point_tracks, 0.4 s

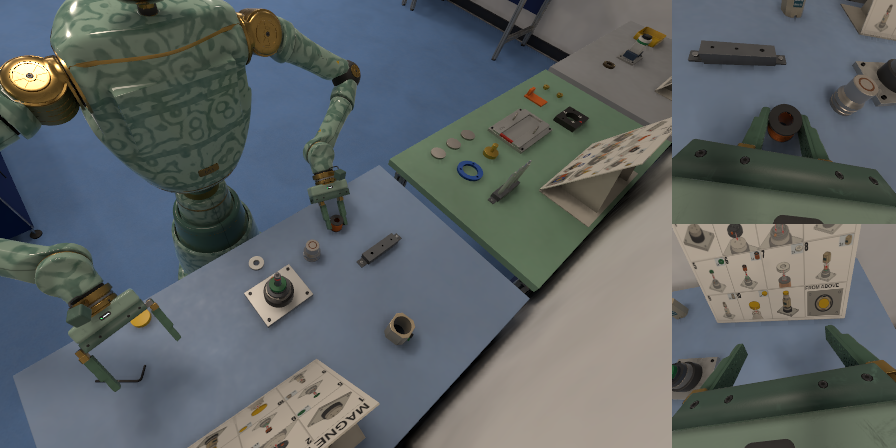R -351 247 634, 55 81 21, -67 57 -47, 110. L 2 -2 1017, 25 96 9, -92 27 -29, 39. Base. Camera 855, 10 -56 -82
0: (100.0, 307.6, 0.609)
1: (176.1, 331.7, 0.665)
2: (110.4, 385.1, 0.604)
10: (325.3, 182.7, 1.006)
11: (326.4, 224.9, 1.008)
12: (344.7, 219.6, 1.025)
base: (0.000, 0.000, 0.000)

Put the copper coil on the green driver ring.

0: (99.9, 307.6, 0.609)
1: (176.0, 331.7, 0.665)
2: (110.3, 385.1, 0.604)
10: (324.6, 175.1, 0.971)
11: (326.8, 218.4, 0.974)
12: (342.6, 214.2, 0.988)
